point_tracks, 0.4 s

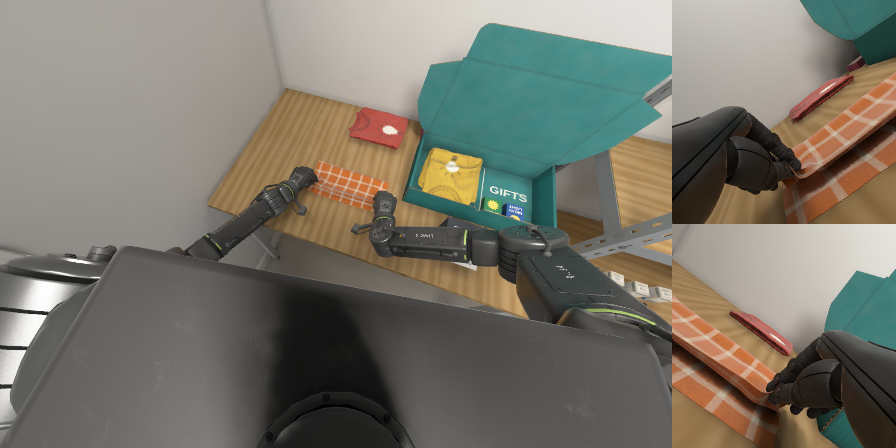R 137 -80 752, 0 -16 99, 22 -96 -16, 0, tips 13 37 105, 20 42 105, 6 40 107, -11 38 102, -23 40 92. L -74 -152 784, 35 -5 93, -36 91 18, 0, tips 10 -42 102, 19 -41 105, 0 -44 108, -11 -38 102, -23 -40 92. Base. Camera 1490, 0 -41 -91
0: (383.4, 201.5, 0.633)
1: (375.1, 202.1, 0.753)
2: (376.6, 196.2, 0.750)
3: (0.013, 0.037, 0.105)
4: (0.020, 0.042, 0.105)
5: (0.006, 0.040, 0.107)
6: (-0.011, 0.038, 0.102)
7: (-0.023, 0.040, 0.092)
10: (296.1, 174.2, 0.671)
11: (312.7, 182.3, 0.785)
12: (314.7, 176.9, 0.782)
13: (0.010, -0.042, 0.102)
14: (0.019, -0.041, 0.105)
15: (0.000, -0.044, 0.108)
16: (-0.011, -0.038, 0.102)
17: (-0.023, -0.040, 0.092)
base: (0.000, 0.000, 0.000)

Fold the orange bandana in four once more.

0: (382.5, 204.3, 0.637)
1: (374.5, 204.4, 0.757)
2: (375.9, 198.6, 0.754)
3: (0.016, 0.064, 0.093)
4: (0.016, 0.027, 0.099)
5: (0.004, 0.031, 0.102)
10: (295.7, 177.0, 0.676)
11: (312.3, 184.6, 0.790)
12: (314.2, 179.2, 0.786)
13: (0.015, -0.060, 0.093)
14: (0.016, -0.029, 0.099)
15: (0.004, -0.032, 0.102)
16: (-0.011, -0.039, 0.102)
